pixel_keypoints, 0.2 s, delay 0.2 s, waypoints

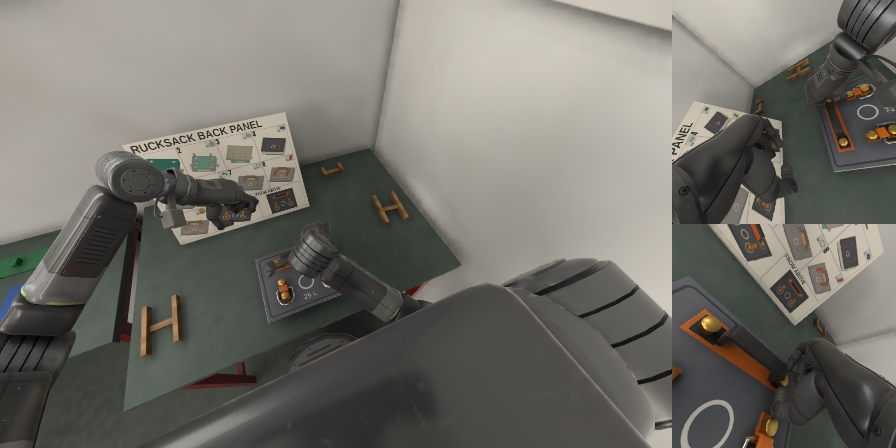R -45 73 648, 23 48 85, -31 -79 53, 14, tips 17 27 106, 17 68 108, 6 43 73, -10 41 63, -21 39 58. L -233 -9 545, 1 57 82, -77 53 -36, 15, tips 17 -26 106, 17 -68 108, 7 -43 74, -10 -40 66, -21 -39 60. Base. Head -23 55. Camera 1464, 0 -57 -82

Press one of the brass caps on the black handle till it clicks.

R470499459485539464480521471t500499500i500500500m500501501r500500501l500500501 L383440500398497503408488498t500501500i500500499m500500500r500500500l500500500 B500500500 E504500
